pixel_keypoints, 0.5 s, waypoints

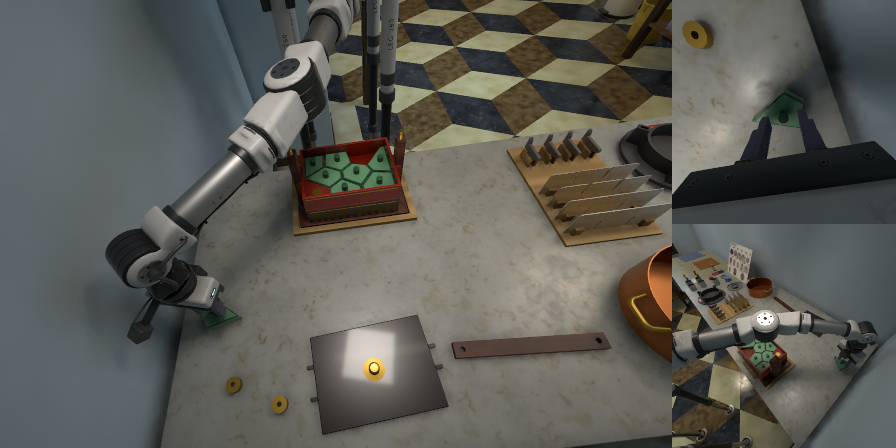R -254 171 605, 9 55 83, -98 -8 16, 37. Base. Camera 623, -9 -56 -83

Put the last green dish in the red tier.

R347595522381629523372627514 B500500500
